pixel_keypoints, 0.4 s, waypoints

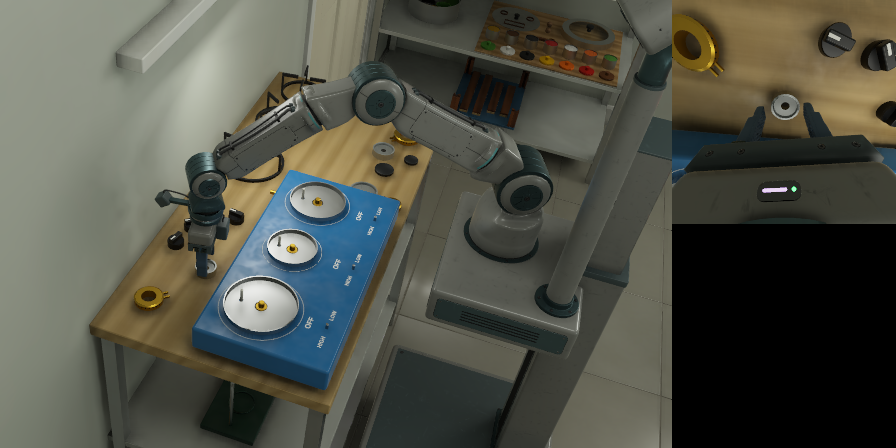R -269 74 1699, -11 74 66, 10 -66 75, 55. Base. Camera 1246, 11 -74 -66

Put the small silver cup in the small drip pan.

R370497508 B500500500
